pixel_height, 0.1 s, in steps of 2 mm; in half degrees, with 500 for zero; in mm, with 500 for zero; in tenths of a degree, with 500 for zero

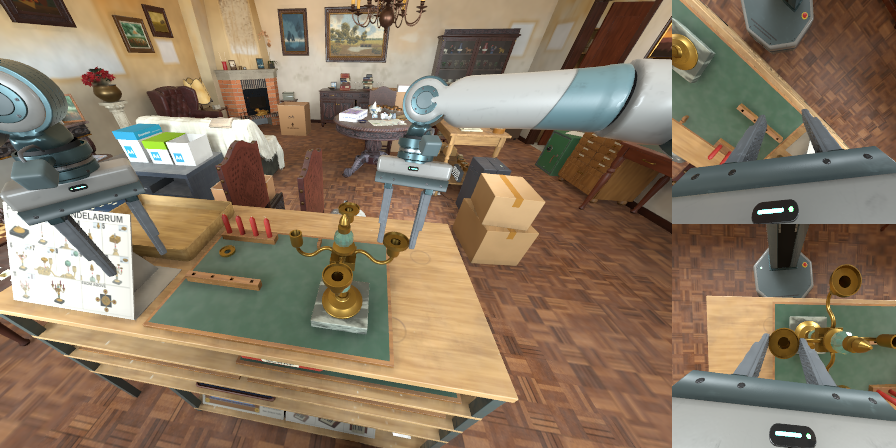R 130 317 365, -10 96 -25, -96 -2 28, 54. L -368 297 293, 0 100 0, -73 1 -68, 66. Base. Camera 1445, 0 60 80, 100 0 0

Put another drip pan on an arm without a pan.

R395239563501500500514 L135256574 B500500500
